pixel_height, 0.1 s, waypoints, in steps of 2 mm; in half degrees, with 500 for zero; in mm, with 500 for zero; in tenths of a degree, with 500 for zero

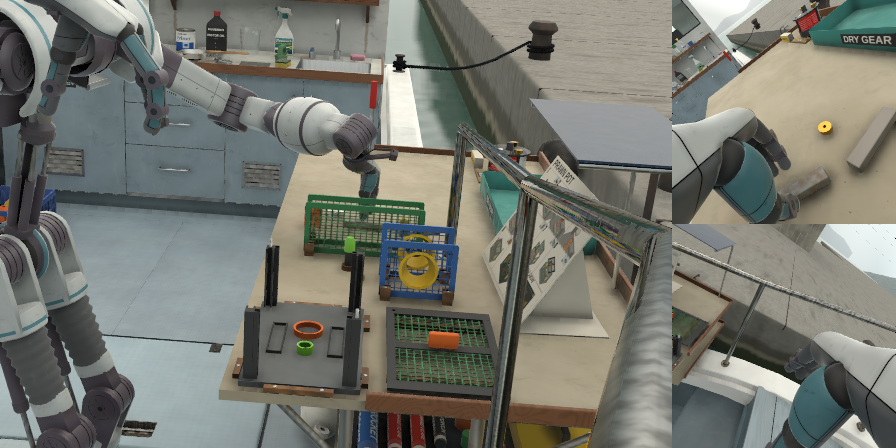R -265 241 1043, 0 100 0, 97 0 -25, 119, tips 21 -14 152, 30 130 154, 6 130 155. L 120 727 2181, 0 100 0, -21 0 -98, 34, tips 21 -31 153, 30 -85 154, 6 -85 154. Base. Camera 1659, 2 33 94, 100 -6 0

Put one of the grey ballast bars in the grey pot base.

R100108709 L364213461501501500501t500500500i500500500m500500500 B500500500
